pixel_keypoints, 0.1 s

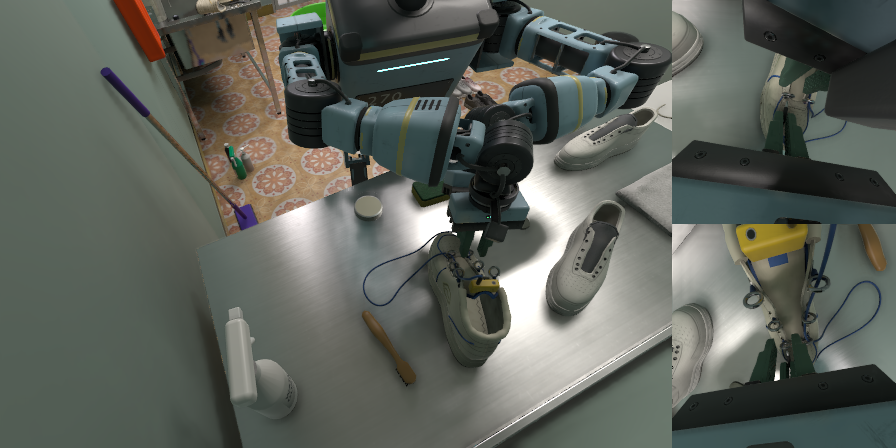R 254 47 612, 8 70 70, -100 5 7, 22. L 259 18 660, -10 96 26, -99 -8 -8, 5. Base. Camera 1560, -8 -59 -80

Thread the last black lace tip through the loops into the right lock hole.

R651464498648536498622538499 L640424500623513501632514500 B500500500
